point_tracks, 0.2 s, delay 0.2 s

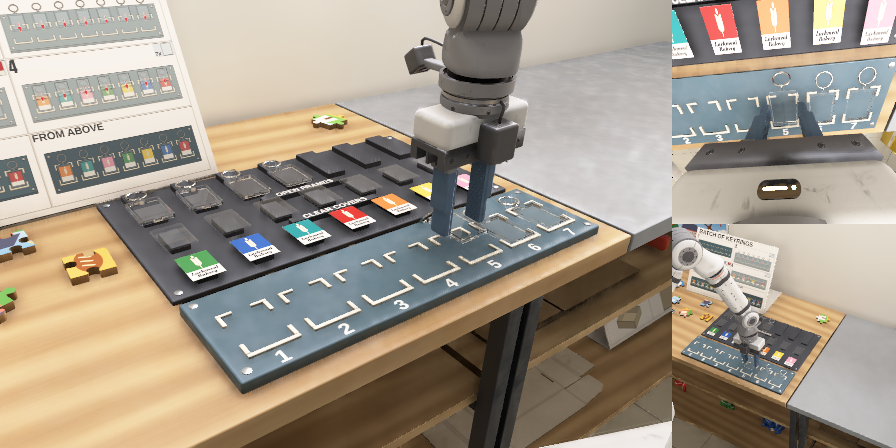R 129 -9 631, -1 86 50, 82 -28 51, 39. Camera 317, 2 -88 -47
0: (472.4, 104.7, 0.571)
1: (437.3, 222.7, 0.616)
2: (477.5, 207.2, 0.646)

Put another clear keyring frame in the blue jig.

0: (481.1, 115.5, 0.566)
1: (446.4, 233.6, 0.611)
2: (484.7, 218.2, 0.640)
